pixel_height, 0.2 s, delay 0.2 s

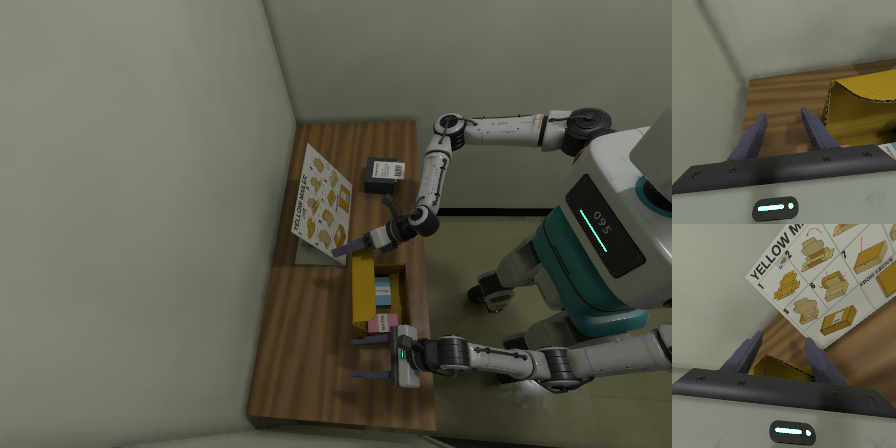R -69 885 425, -81 59 3, 50 66 56, 78. L -45 910 126, -81 59 5, 6 -1 100, 64. Base. Camera 1061, -9 86 50, 99 11 0

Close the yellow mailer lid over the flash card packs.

R350256174500501500499 L360347145500500500501 B500500500
